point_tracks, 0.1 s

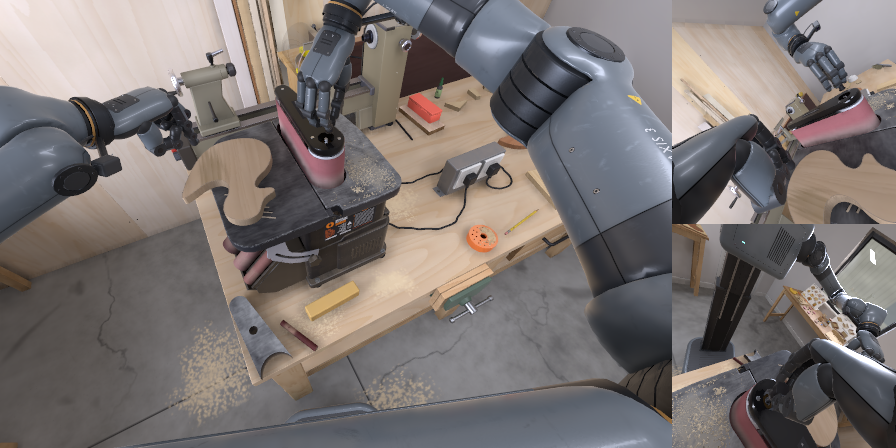R -11 -199 560, 0 58 81, -57 67 -48, 16, tips 17 32 123, 25 65 124, 6 64 125, -14 59 121. L -261 -151 536, 19 23 95, -43 89 -13, 0, tips 23 -44 81, 24 -48 124, 6 -44 75, -13 -40 67. Base. Head -7 54. Camera 1580, 0 -58 -81
0: (327.8, 46.8, 0.462)
1: (334.5, 110.7, 0.568)
2: (323.4, 120.2, 0.551)
3: (0.017, 0.032, 0.123)
4: (0.025, 0.065, 0.124)
5: (0.006, 0.064, 0.125)
6: (-0.014, 0.059, 0.121)
10: (130.9, 95.0, 0.421)
11: (184.9, 142.7, 0.535)
12: (190.5, 133.1, 0.537)
13: (0.023, -0.044, 0.081)
14: (0.024, -0.048, 0.124)
15: (0.006, -0.044, 0.075)
16: (-0.013, -0.040, 0.067)
base: (0.000, 0.000, 0.000)
head: (-0.119, 0.951)

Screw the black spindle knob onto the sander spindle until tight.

0: (323.9, 55.0, 0.472)
1: (328.6, 118.0, 0.575)
2: (322.9, 124.0, 0.564)
3: (0.024, 0.068, 0.106)
4: (0.023, 0.043, 0.115)
5: (0.006, 0.051, 0.119)
6: (-0.014, 0.058, 0.120)
10: (131.3, 95.0, 0.421)
11: (185.3, 142.7, 0.534)
12: (190.9, 133.1, 0.537)
14: (0.023, -0.047, 0.123)
head: (-0.118, 0.950)
